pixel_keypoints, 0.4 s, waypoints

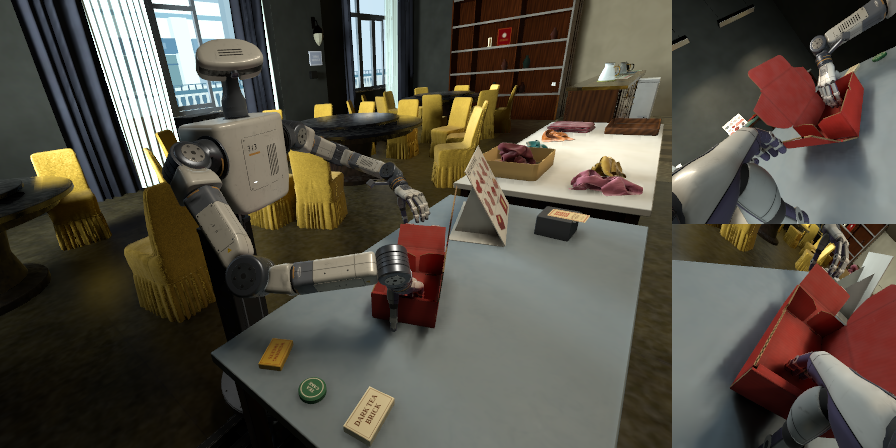R 167 231 884, 8 93 35, 42 -35 84, 96, tips 15 -12 123, 21 106 124, 4 106 125, -13 107 122, -28 103 103. L 270 -13 1203, 23 97 -5, -25 10 96, 82, tips 15 3 125, 21 -91 125, 4 -96 125, -13 -97 122, -28 -91 108. Base. Camera 597, -8 -91 -40

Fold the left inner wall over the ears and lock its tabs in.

R563579511555659504567624506t500500500m500496503r500500500l500501500 L572464466574518447581514467t501475500i500517500m500512500r500511500l500504501 B500500500
